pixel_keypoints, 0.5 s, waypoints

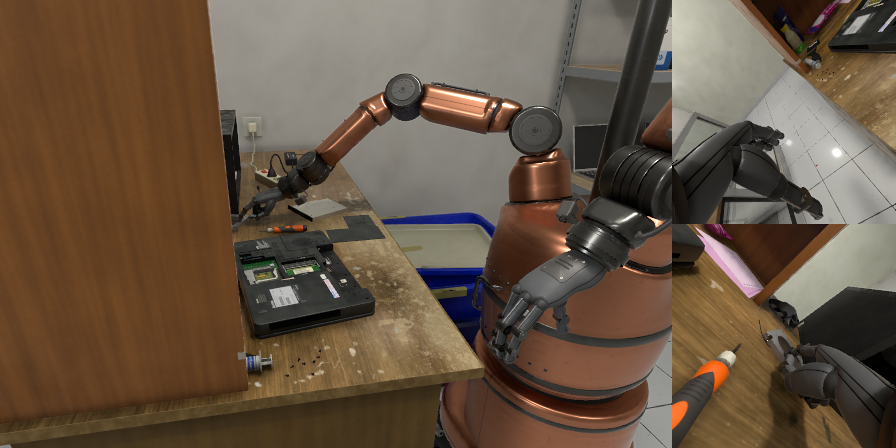R -212 -2 1202, -26 88 39, -97 -24 -11, 0, tips 27 66 79, 24 94 101, 5 33 54, -9 31 49. L 238 136 527, 1 91 40, 94 -14 30, 81, tips 13 10 103, 18 -89 104, 3 -89 105, -11 -90 102. Camera 483, 0 -92 -40

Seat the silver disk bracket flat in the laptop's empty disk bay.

R433438501428499501421496501t500501500i500496502m500500500r500500500 L711533500725651500658678501
